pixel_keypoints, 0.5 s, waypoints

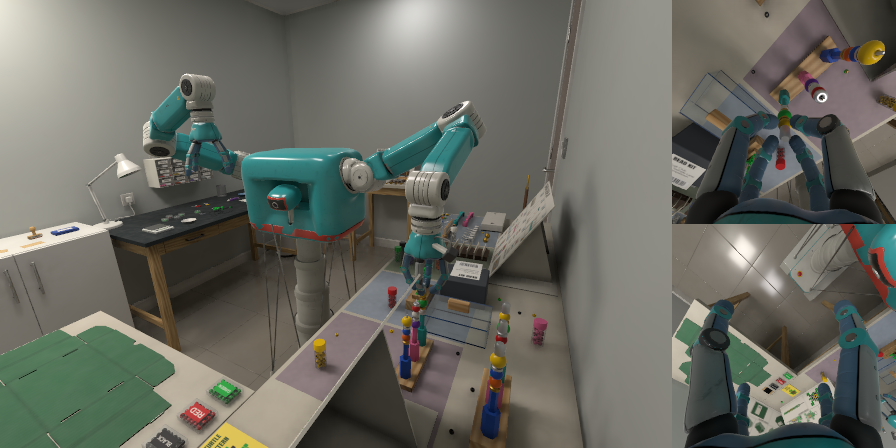R -360 -160 910, 5 95 30, 85 12 -52, 126, tips 0 -73 123, 72 0 123, 0 72 123, -72 0 123. L 190 134 682, 4 96 28, -49 27 -83, 22, tips 0 18 123, 18 0 123, 0 -18 124, -18 0 123. Base. Camera 496, -5 -95 -29

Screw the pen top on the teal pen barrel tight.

R368351500 L588513498594599495579585504i500500500m500500500r500500500
